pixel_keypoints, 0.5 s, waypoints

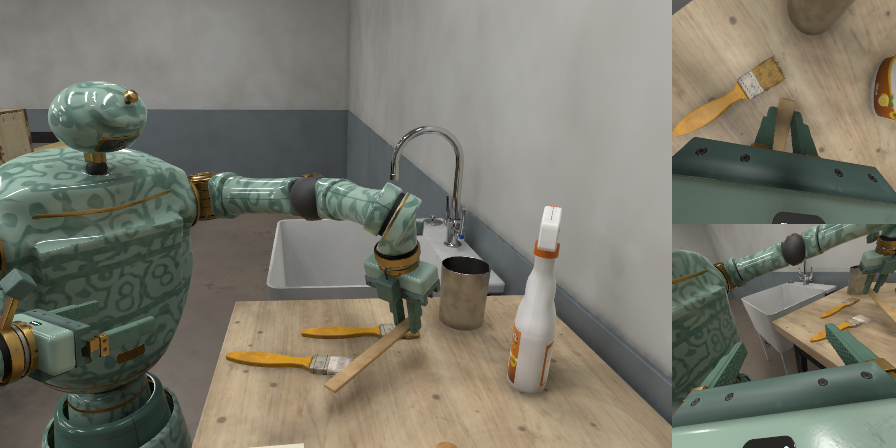R -306 130 650, 49 -11 87, 87 10 -48, 110. L 119 162 777, 18 85 50, 75 21 -63, 21. Camera 1356, 1 -95 -31

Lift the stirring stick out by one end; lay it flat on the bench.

R190681500 L563591524576682520561672512
